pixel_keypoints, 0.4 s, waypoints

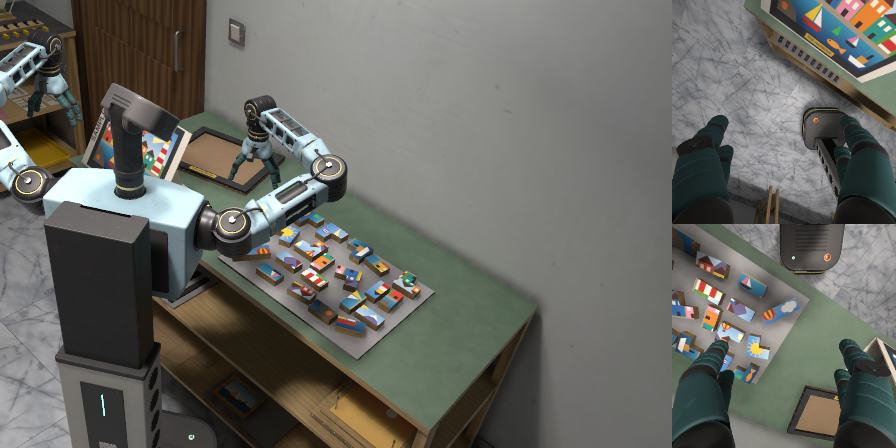R -236 -136 1821, -15 79 59, -98 -21 3, 112, tips 19 -66 131, 19 66 131, -19 66 131, -19 -66 131. L -833 -323 1854, -15 79 59, 98 21 -3, 112, tips 19 66 131, 19 -66 131, -19 -66 131, -19 66 131. Base. Camera 1301, 15 -79 -59

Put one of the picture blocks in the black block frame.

R422376500440436500397422500 L215280500 B491537430
